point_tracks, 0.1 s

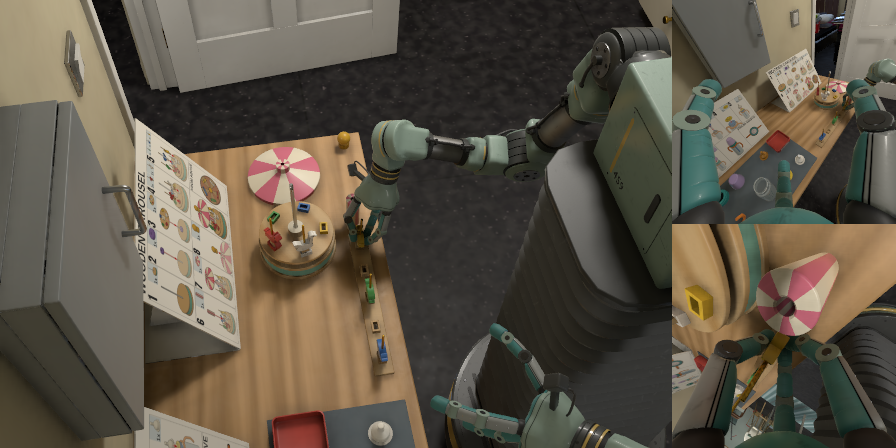R 62 26 1632, -24 81 53, 96 12 25, 10, tips 0 -21 150, 7 5 147, -7 6 148. L 180 217 1006, -77 -33 54, 48 -86 17, 142, tips 0 82 147, 71 -41 147, -71 -41 147. Base. Camera 1406, -2 -57 -82
0: (378.3, 188.3, 1.568)
1: (356.9, 234.0, 1.628)
2: (370.1, 235.6, 1.635)
3: (0.000, -0.021, 0.150)
4: (0.007, 0.005, 0.147)
5: (-0.007, 0.006, 0.148)
10: (554.4, 428.8, 0.941)
11: (497.5, 332.1, 1.019)
12: (442.6, 441.4, 0.992)
13: (0.000, 0.082, 0.147)
14: (0.071, -0.041, 0.147)
15: (-0.071, -0.041, 0.147)
base: (0.000, 0.000, 0.000)

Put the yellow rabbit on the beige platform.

0: (378.1, 185.7, 1.559)
1: (358.8, 232.0, 1.621)
2: (367.6, 233.1, 1.626)
3: (0.000, -0.011, 0.146)
4: (0.004, -0.003, 0.144)
5: (-0.006, -0.002, 0.145)
10: (554.3, 428.6, 0.941)
11: (497.3, 331.9, 1.019)
12: (442.5, 441.3, 0.992)
